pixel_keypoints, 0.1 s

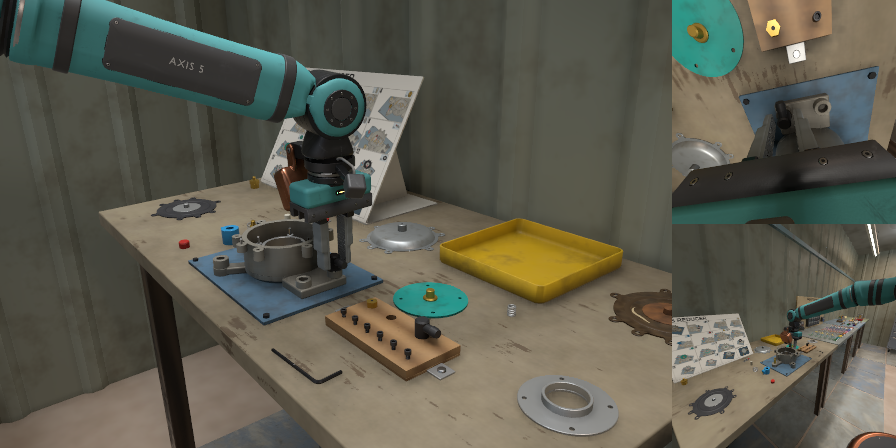R -3 49 852, 4 93 36, -81 24 -53, 26. Base. Camera 383, -5 -94 -34

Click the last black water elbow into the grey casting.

R497414483513528484487541484 B500500500
